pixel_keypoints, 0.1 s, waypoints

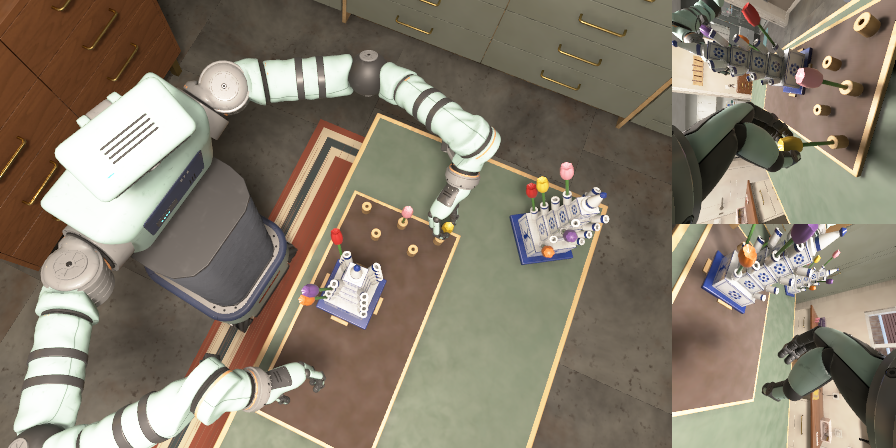R -63 291 850, 20 61 77, 88 -46 14, 41, tips 12 12 105, 18 66 106, 3 66 105. L 233 6 1020, 32 57 76, 72 -67 20, 17, tips 12 -25 104, 18 -55 105, 4 -53 105. Base. Camera 1102, 0 -29 -96

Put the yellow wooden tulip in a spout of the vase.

R443707500446762500479733500t500500500i500500500m500500500 L603441469616491470608502473t501490497i499506498m500504499 B500500500
